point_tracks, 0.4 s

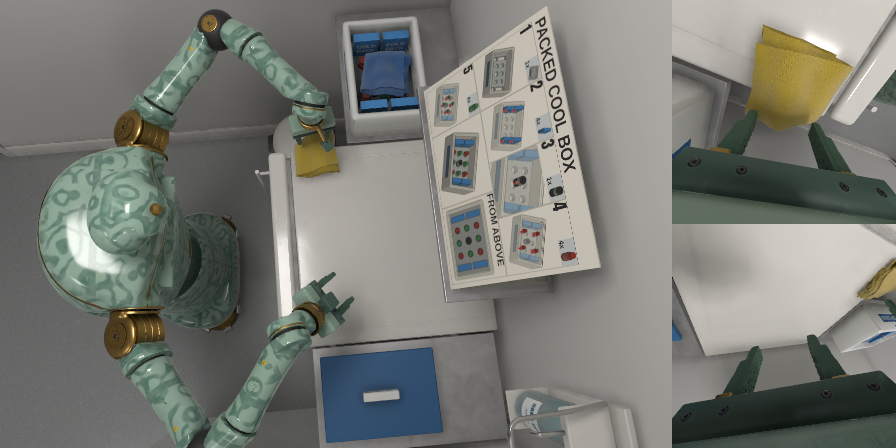R 8 151 1093, 48 -33 81, -60 -80 3, 60. L -62 -239 1293, -1 19 98, -96 26 -6, 68. Base. Camera 1277, 0 -21 -98
0: (311.6, 313.5, 0.995)
1: (348.8, 302.1, 1.092)
2: (328.0, 274.4, 1.094)
10: (310.6, 117.9, 1.175)
11: (296.6, 139.6, 1.290)
12: (327.8, 131.7, 1.295)
base: (0.000, 0.000, 0.000)

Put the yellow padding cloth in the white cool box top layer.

10: (310.3, 115.4, 1.164)
11: (296.1, 137.5, 1.279)
12: (327.6, 129.6, 1.284)
